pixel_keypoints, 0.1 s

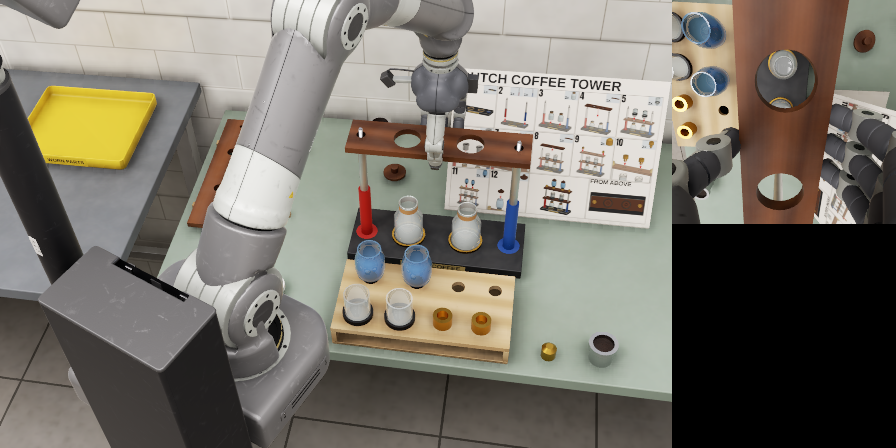R 188 -156 1694, 7 66 75, 20 -74 64, 74, tips 0 -51 176, 30 47 178, 0 47 178, -30 47 178. Base. Camera 1451, -7 -67 -74

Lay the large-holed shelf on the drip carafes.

R602302504598399507603355501t500525496i500487498m500487498r500487498 B500500500
